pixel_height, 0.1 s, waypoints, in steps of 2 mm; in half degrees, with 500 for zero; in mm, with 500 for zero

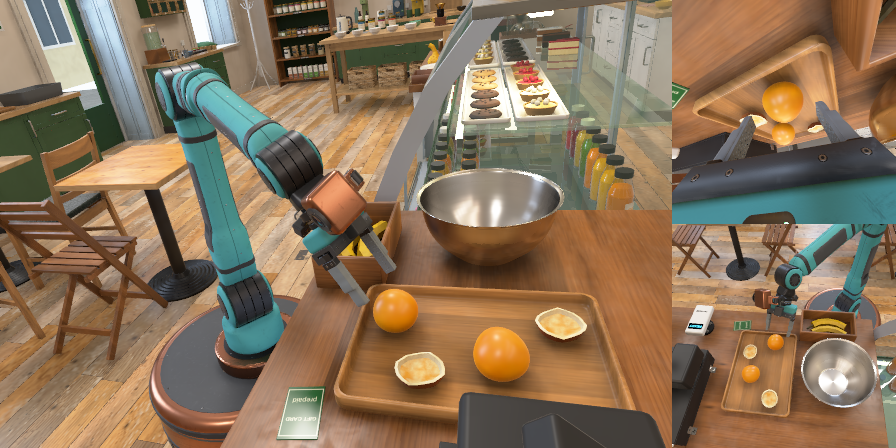R 5 407 595, 48 82 -30, 52 0 85, 85. Camera 1394, -6 45 89, 99 14 0

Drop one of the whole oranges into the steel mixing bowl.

R392305473500500500492
